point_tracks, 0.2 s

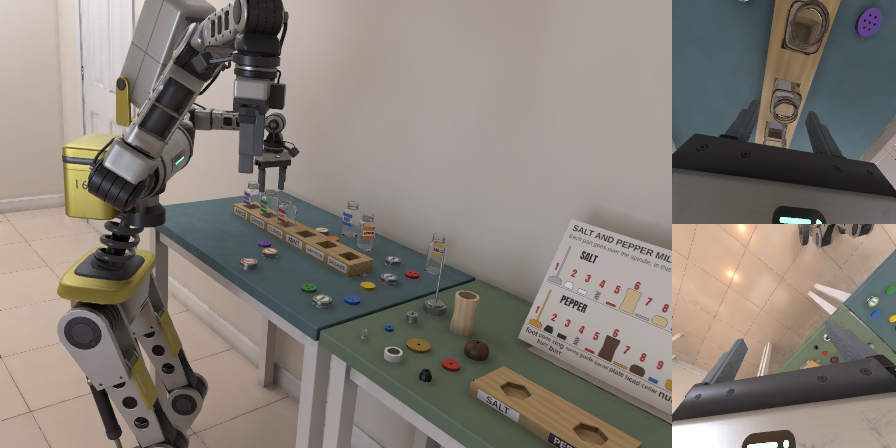R -130 -105 919, -10 94 31, 0 -32 95, 110. L -209 -118 1924, -9 94 31, -76 14 -64, 64. Base. Camera 644, 10 -94 -32
0: (254.7, 75.9, 0.881)
1: (244.6, 164.7, 0.857)
2: (255.8, 147.1, 0.980)
10: (272.7, 150.0, 1.886)
11: (259.6, 187.8, 1.897)
12: (281.1, 185.1, 1.951)
base: (0.000, 0.000, 0.000)

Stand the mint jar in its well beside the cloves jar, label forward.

0: (255.0, 75.9, 0.881)
1: (244.9, 164.7, 0.857)
2: (256.0, 147.1, 0.980)
10: (282.8, 138.9, 1.872)
11: (268.4, 177.1, 1.879)
12: (291.5, 174.6, 1.939)
